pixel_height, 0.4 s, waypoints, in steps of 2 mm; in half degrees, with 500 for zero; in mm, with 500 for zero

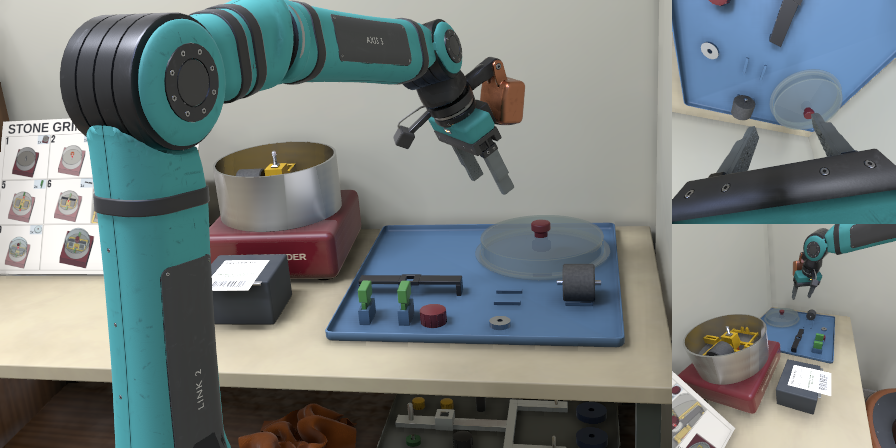R 189 423 1314, 38 91 18, -40 -1 92, 74. Camera 1369, -4 34 94, 99 11 0

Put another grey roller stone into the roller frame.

R553212450499561497500
